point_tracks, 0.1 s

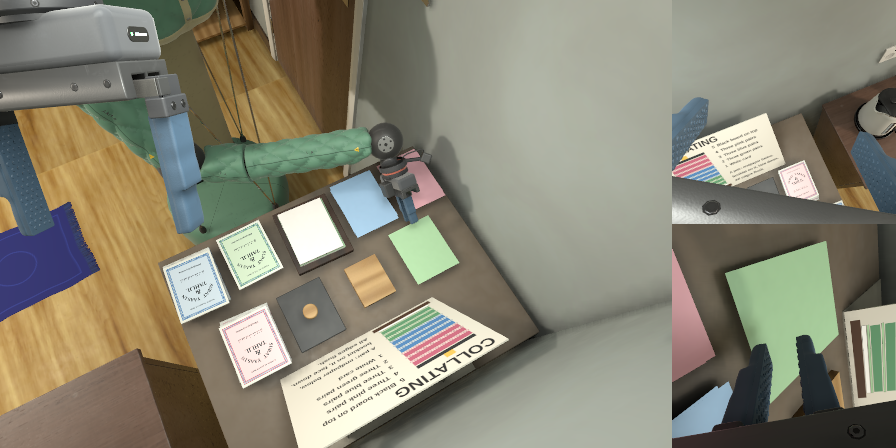R 192 -18 1093, 35 87 33, 31 23 -92, 20. L -156 -7 289, 9 92 37, -98 2 20, 110. Base. Camera 1859, 2 -38 -93
0: (395.1, 173.6, 1.054)
1: (405.8, 214.5, 1.112)
2: (413.1, 217.9, 1.075)
10: (45.1, 18.5, 0.245)
11: (26.8, 214.7, 0.303)
12: (192.8, 210.2, 0.276)
base: (0.000, 0.000, 0.000)

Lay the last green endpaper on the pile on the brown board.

0: (392.7, 177.7, 1.076)
1: (403.5, 217.6, 1.134)
2: (410.7, 220.9, 1.097)
10: (43.9, 17.9, 0.245)
11: (25.9, 214.3, 0.303)
12: (191.9, 209.8, 0.276)
